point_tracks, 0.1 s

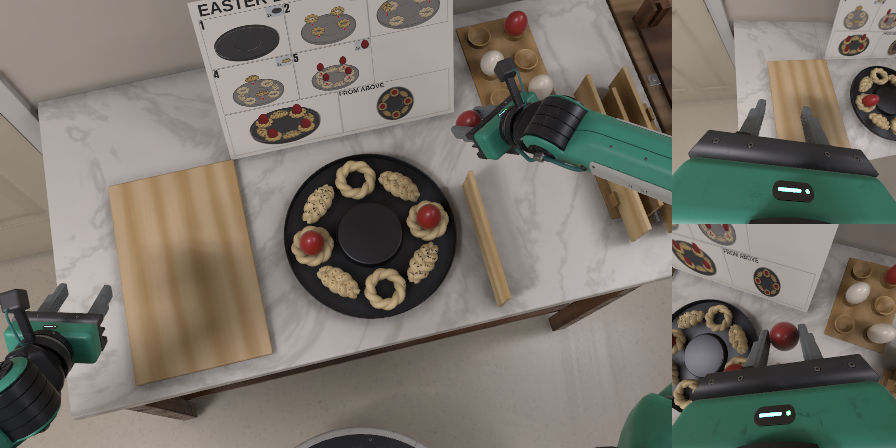R 220 -166 1124, -39 -18 90, 74 -64 19, 41. L -355 99 964, 3 -48 88, 100 3 -2, 52. Base. Camera 1149, -1 -32 -95
0: (515.1, 124.9, 1.015)
1: (456.0, 133.0, 1.118)
2: (482.3, 110.0, 1.130)
10: (48.3, 348.0, 0.858)
11: (108.1, 294.4, 0.963)
12: (57.1, 292.5, 0.964)
base: (0.000, 0.000, 0.000)

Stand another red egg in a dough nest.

0: (503.5, 155.7, 1.004)
1: (444.1, 164.1, 1.105)
2: (467.3, 139.9, 1.117)
10: (48.4, 348.0, 0.858)
11: (108.2, 294.3, 0.963)
12: (57.2, 292.5, 0.964)
